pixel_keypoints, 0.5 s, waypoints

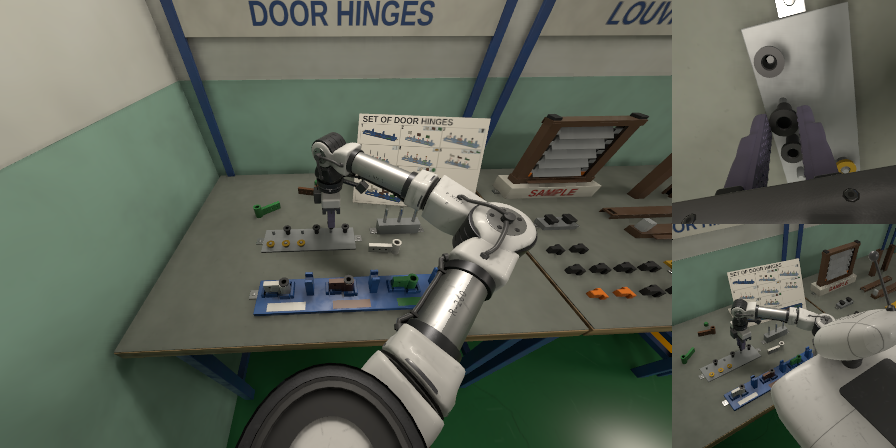R -14 -11 674, 0 71 70, 5 70 -71, 22. Base. Camera 519, 0 -72 -69

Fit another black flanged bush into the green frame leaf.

R536452307530502332532515335 B500500500
